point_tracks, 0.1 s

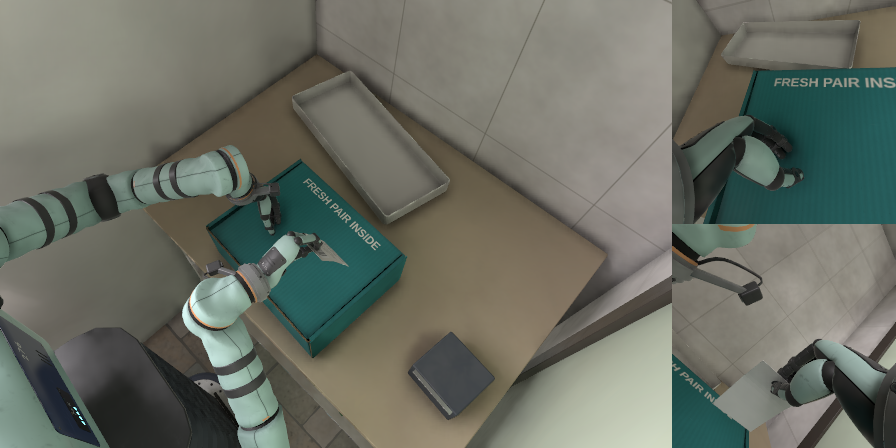R -43 39 809, 58 -6 81, 52 -74 -43, 0, tips 12 34 103, 17 42 105, 4 43 104. L -131 2 963, 24 84 50, -9 53 -84, 24, tips 13 -21 105, 18 -58 105, 3 -57 105. Base. Camera 990, 1 -49 -87
0: (261.9, 252.3, 0.712)
1: (307.7, 249.1, 0.813)
2: (313.3, 240.9, 0.805)
3: (0.012, 0.034, 0.103)
4: (0.017, 0.042, 0.105)
5: (0.004, 0.043, 0.104)
10: (254.2, 172.9, 0.904)
11: (270.4, 229.6, 0.945)
12: (274.8, 218.4, 0.982)
13: (0.013, -0.021, 0.105)
14: (0.018, -0.058, 0.105)
15: (0.003, -0.057, 0.105)
base: (0.000, 0.000, 0.000)

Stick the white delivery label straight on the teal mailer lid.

0: (246.7, 247.8, 0.756)
1: (295.1, 237.5, 0.852)
2: (299.4, 229.8, 0.842)
3: (0.015, 0.046, 0.098)
4: (0.017, 0.032, 0.101)
5: (0.003, 0.040, 0.102)
10: (254.5, 173.5, 0.907)
11: (270.3, 230.8, 0.945)
12: (275.3, 218.1, 0.988)
13: (0.012, -0.021, 0.105)
15: (0.003, -0.070, 0.108)
